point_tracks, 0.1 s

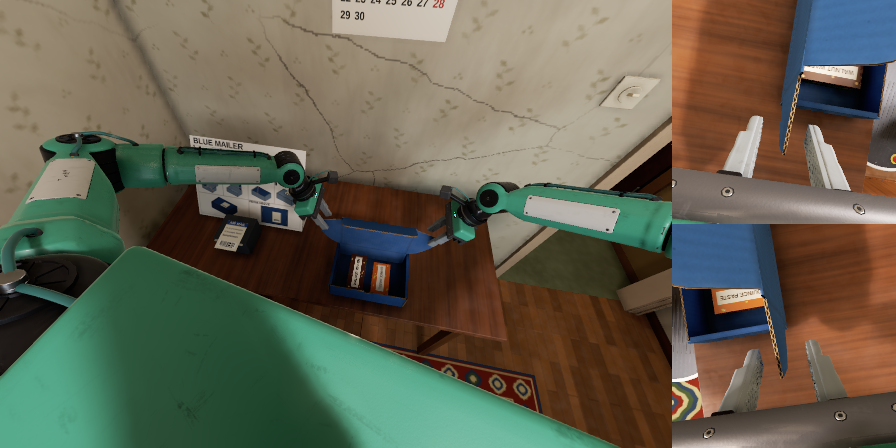R 279 33 749, -42 44 79, 19 -81 55, 40. L -31 -14 780, 41 57 71, -18 81 -55, 39. Base. Head 22 55. Camera 831, 1 -57 -82
0: (465.8, 215.1, 0.654)
1: (432.0, 243.4, 0.733)
2: (431.6, 226.1, 0.766)
10: (304.9, 192.0, 0.695)
11: (322.6, 226.3, 0.764)
12: (326.6, 210.5, 0.797)
base: (0.000, 0.000, 0.000)
head: (0.382, 0.959)

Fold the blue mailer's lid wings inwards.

0: (465.7, 215.1, 0.654)
1: (431.8, 242.8, 0.734)
2: (431.5, 226.7, 0.764)
10: (304.3, 191.9, 0.697)
11: (322.2, 225.6, 0.766)
12: (326.0, 210.9, 0.797)
